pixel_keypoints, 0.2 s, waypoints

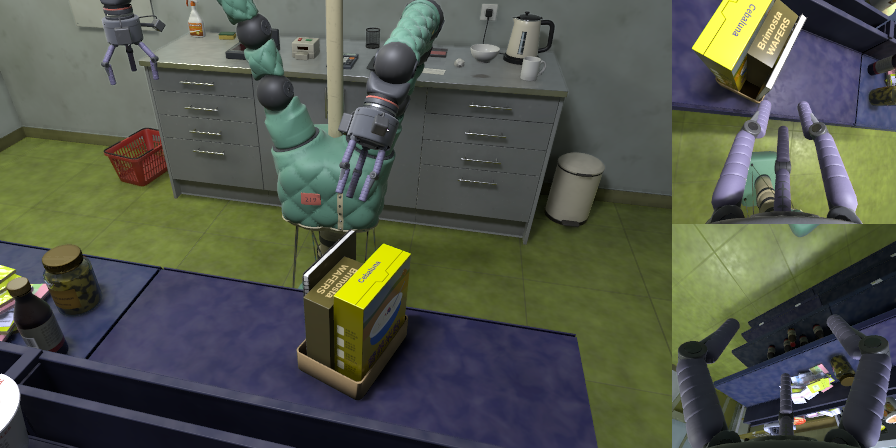R -504 -366 1262, 1 82 58, 98 10 -15, 102. L 29 -60 918, -32 95 1, -80 -27 -54, 37. Camera 743, -1 -82 -57

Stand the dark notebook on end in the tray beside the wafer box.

R288208501277280501323284500 L529309498484386482531417514
